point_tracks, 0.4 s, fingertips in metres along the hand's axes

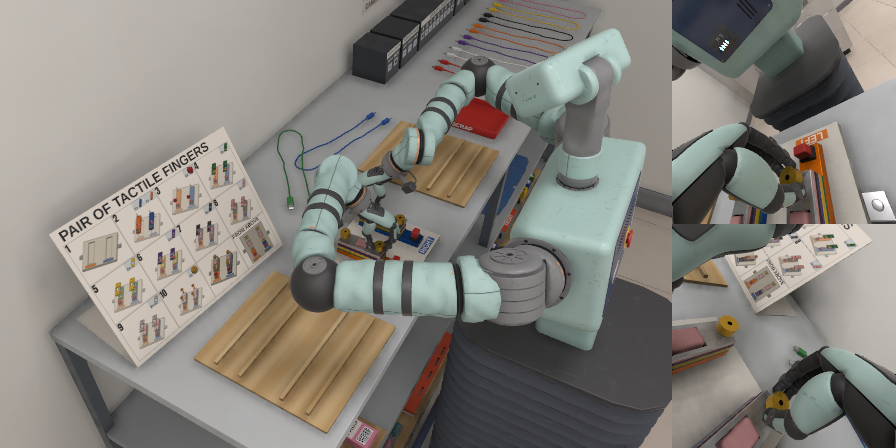R 72 -42 1417, -2 74 67, -97 -18 17, 16, tips 12 25 104, 17 52 104, 4 54 105. L 93 46 1322, -1 73 68, -100 0 -1, 16, tips 14 -25 104, 18 -53 105, 4 -53 105. Base. Camera 1847, 1 -74 -68
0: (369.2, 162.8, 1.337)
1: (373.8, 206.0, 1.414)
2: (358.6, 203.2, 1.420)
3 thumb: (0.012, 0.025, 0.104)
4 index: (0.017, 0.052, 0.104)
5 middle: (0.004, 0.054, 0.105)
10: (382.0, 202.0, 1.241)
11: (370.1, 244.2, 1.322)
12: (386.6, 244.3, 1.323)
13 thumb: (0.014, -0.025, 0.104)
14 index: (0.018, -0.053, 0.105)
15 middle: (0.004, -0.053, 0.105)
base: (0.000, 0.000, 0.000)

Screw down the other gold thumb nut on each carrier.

0: (368.8, 162.8, 1.336)
1: (373.2, 205.8, 1.414)
2: (359.2, 203.4, 1.420)
4 index: (0.017, 0.053, 0.105)
10: (382.0, 201.8, 1.241)
11: (373.4, 244.1, 1.322)
12: (383.5, 244.1, 1.322)
13 thumb: (0.014, -0.026, 0.104)
15 middle: (0.004, -0.054, 0.105)
